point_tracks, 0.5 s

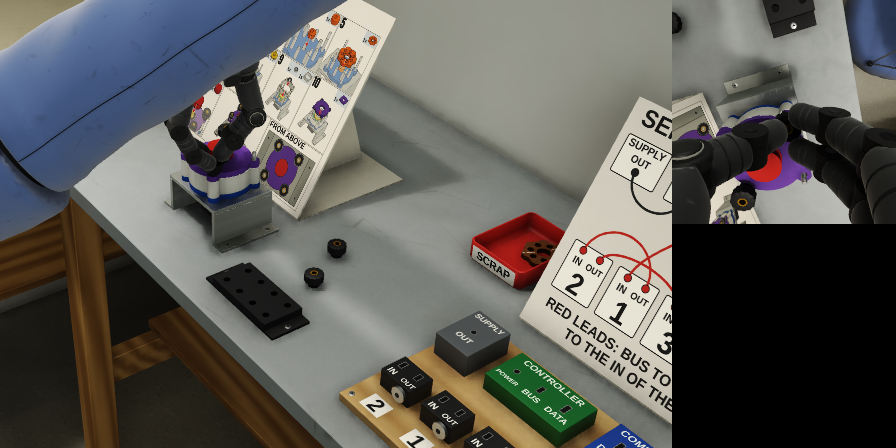R -153 -95 1365, -5 82 57, -95 14 -29, 0, tips 0 -9 174, 15 13 178, -15 15 178. Camera 832, 5 -82 -56
0: (212.8, 62.6, 1.297)
1: (221.8, 147.4, 1.368)
2: (206.3, 149.3, 1.362)
3: (0.000, -0.009, 0.174)
4: (0.015, 0.013, 0.178)
5: (-0.015, 0.015, 0.178)

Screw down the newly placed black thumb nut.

0: (212.8, 64.6, 1.297)
1: (220.2, 153.1, 1.360)
2: (208.1, 147.7, 1.370)
3: (0.000, -0.011, 0.175)
4: (0.015, 0.010, 0.177)
5: (-0.015, 0.011, 0.177)
